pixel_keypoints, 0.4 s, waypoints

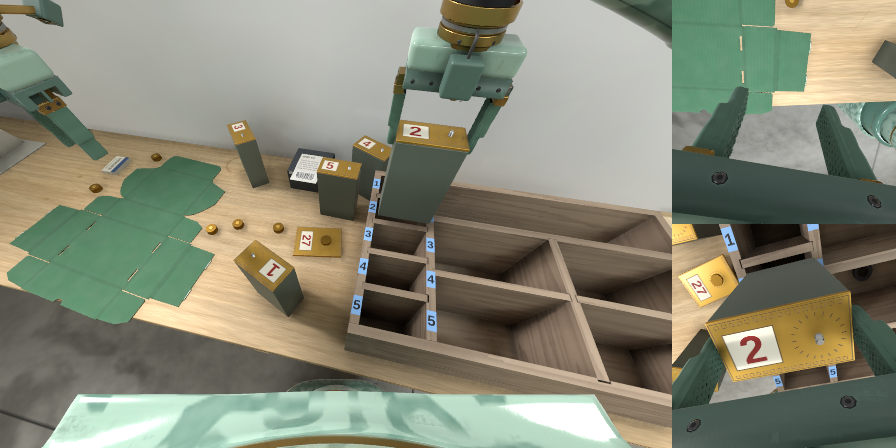R 136 -124 347, -1 58 81, 98 18 -12, 98. L -377 -120 355, 1 58 82, 88 38 -28, 58. Base. Head 0 54. Camera 548, 0 -58 -81

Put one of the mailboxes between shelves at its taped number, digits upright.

R590361810541441730601454739 L150235500 B500500500
